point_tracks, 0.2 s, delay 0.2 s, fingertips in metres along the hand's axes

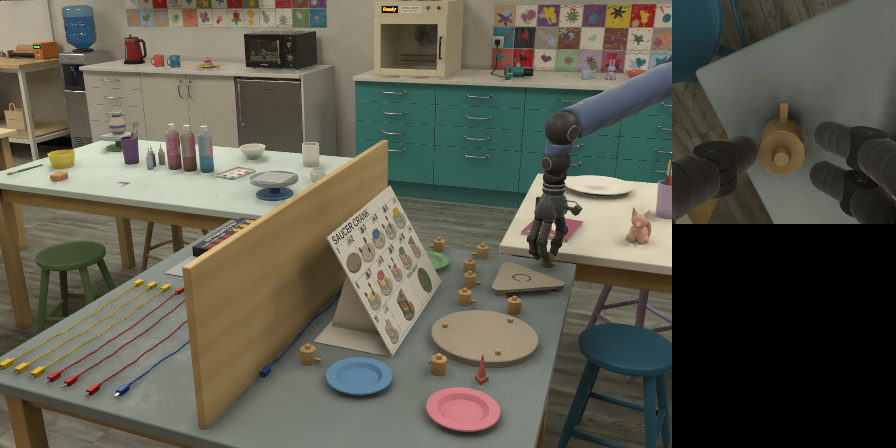R 606 78 1948, 2 94 34, -76 24 -60, 36, tips 0 -29 176, 15 30 178, -15 30 178. Base. Camera 786, -2 -94 -34
0: (550.6, 210.7, 1.908)
1: (552.8, 247.9, 1.965)
2: (541.5, 253.0, 1.931)
3 thumb: (0.000, -0.029, 0.176)
4 index: (0.015, 0.030, 0.178)
5 middle: (-0.015, 0.030, 0.178)
base: (0.000, 0.000, 0.000)

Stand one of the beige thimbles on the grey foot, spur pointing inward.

0: (550.6, 214.0, 1.910)
1: (552.0, 251.3, 1.966)
2: (541.9, 256.0, 1.936)
3 thumb: (0.000, -0.030, 0.177)
4 index: (0.015, 0.023, 0.178)
5 middle: (-0.015, 0.023, 0.178)
